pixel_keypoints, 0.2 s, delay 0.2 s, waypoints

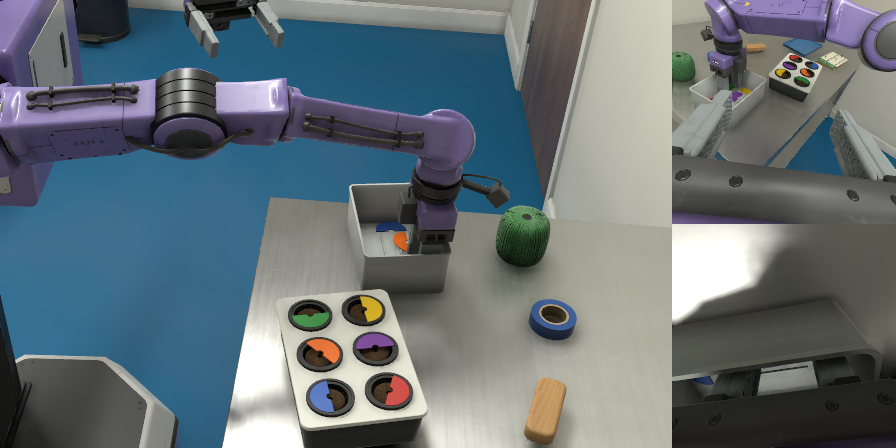R 123 54 1336, -10 79 60, 12 61 -78, 47. L -133 -269 1346, 46 73 -50, -86 23 -45, 94. Camera 869, 5 -79 -61

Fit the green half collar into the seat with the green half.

R593455501574534499582575502 L377153500
